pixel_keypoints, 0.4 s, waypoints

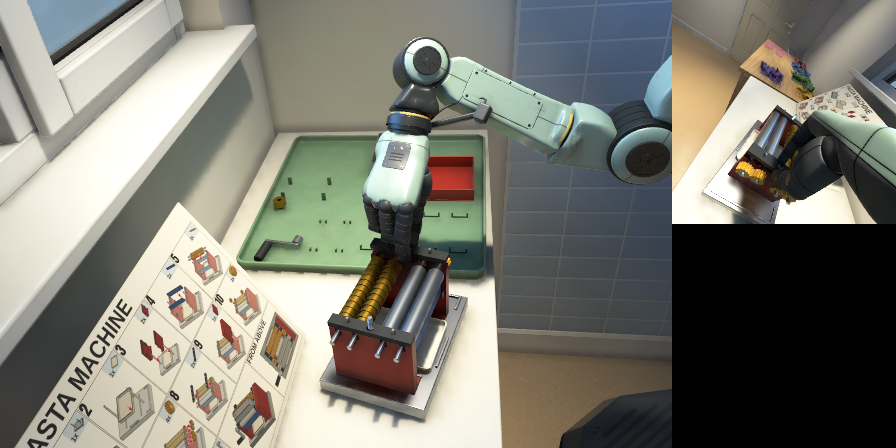R 106 31 905, 9 82 57, -44 55 -71, 3, tips 21 41 148, 22 73 150, 8 54 75, -13 51 67. Base. Camera 720, -11 -80 -59

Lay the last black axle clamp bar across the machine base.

R567433504572530503568540507t501514496i502485495m500499501r500499501
